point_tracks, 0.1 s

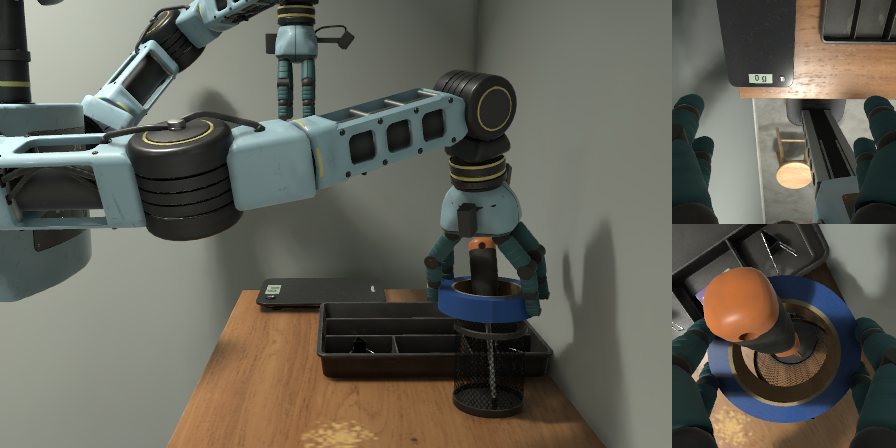R 175 76 839, 15 91 39, 87 7 -49, 98, tips 19 -56 133, 19 58 132, -19 58 132, -19 -58 132. L -62 -181 1170, 0 99 17, 0 17 -99, 112, tips 19 66 131, 19 -66 131, -19 -66 131, -19 66 131. Camera 1250, -1 -99 -17
0: (478.6, 192.6, 0.792)
1: (438.1, 282.6, 0.868)
2: (537.1, 294.6, 0.810)
3: (0.019, -0.056, 0.133)
4: (0.019, 0.058, 0.132)
5: (-0.019, 0.058, 0.132)
6: (-0.019, -0.058, 0.132)
10: (295.7, 34.3, 1.149)
11: (294.5, 111.6, 1.105)
12: (298.6, 110.2, 1.234)
13: (0.019, 0.066, 0.131)
14: (0.019, -0.066, 0.131)
15: (-0.019, -0.066, 0.131)
16: (-0.019, 0.066, 0.131)

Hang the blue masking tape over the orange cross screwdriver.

0: (481.8, 199.2, 0.774)
1: (446.1, 291.3, 0.846)
2: (534.6, 302.6, 0.795)
3: (0.019, -0.042, 0.135)
4: (0.020, 0.032, 0.135)
5: (-0.018, 0.031, 0.135)
6: (-0.018, -0.031, 0.135)
10: (295.4, 34.2, 1.149)
11: (294.3, 111.6, 1.105)
12: (298.5, 110.1, 1.234)
